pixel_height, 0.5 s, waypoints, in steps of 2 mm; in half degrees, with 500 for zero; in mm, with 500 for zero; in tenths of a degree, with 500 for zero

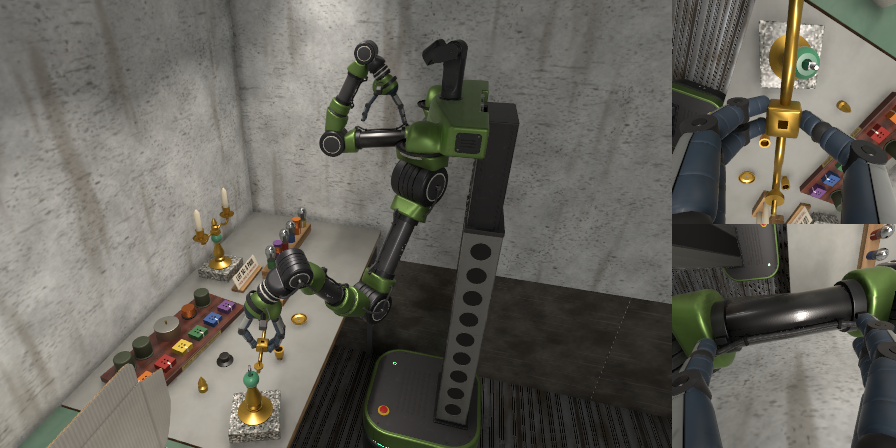R 171 465 1607, 0 100 0, -96 0 28, 126, tips 0 -75 146, 12 74 147, -12 74 147. L -192 819 840, -9 99 -8, -99 -10 -4, 24, tips 0 20 144, 12 -21 146, -12 -21 146. Base. Camera 1854, 0 49 87, 100 1 0

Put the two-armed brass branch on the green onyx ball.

R383117695500500500500 L247345526509496489485t500478490i500520492m500521492 B500500500
